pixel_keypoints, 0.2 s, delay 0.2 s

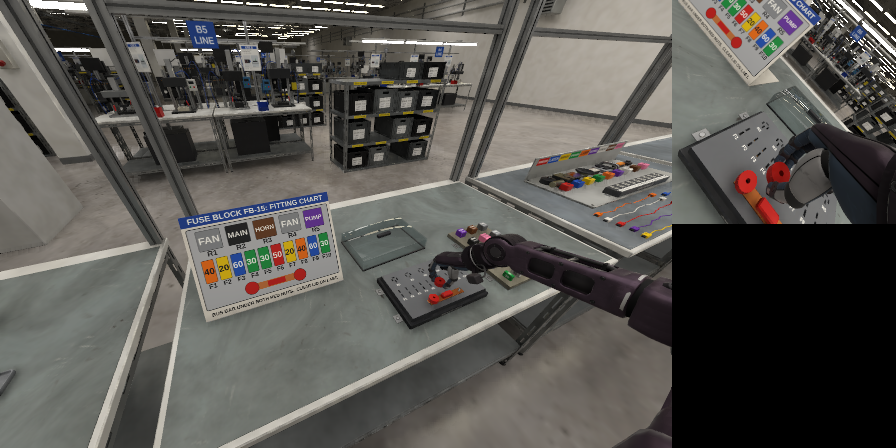R 290 159 625, 1 83 56, -55 -46 69, 20, tips 13 22 105, 19 54 105, 5 55 105, -8 36 47, -18 35 43. Base. Head -14 35. Camera 598, 0 -81 -58

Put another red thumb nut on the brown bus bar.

R632532523623583531614578508t502519494i498488496m500493497r500500500l501499501 B500500500 E499500
